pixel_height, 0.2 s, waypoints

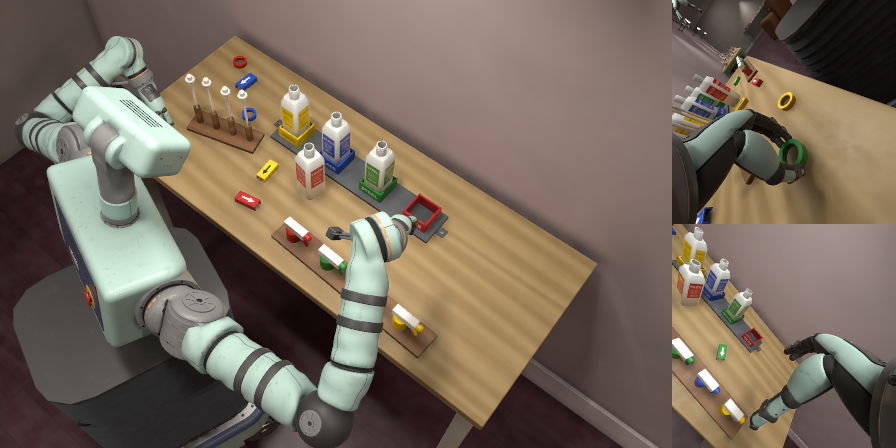R 108 1055 593, 0 100 0, 57 0 82, 81, tips 13 -10 103, 18 89 104, 3 90 105. L -460 1359 1142, 0 100 0, -72 0 69, 33, tips 13 -16 104, 20 -62 105, 5 -62 105. Base. Camera 1385, 0 85 52, 100 0 0

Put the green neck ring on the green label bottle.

R392247331500500500500t500500500i500500500m500500500 L161117055500498500485t501487497i499507499m500508498
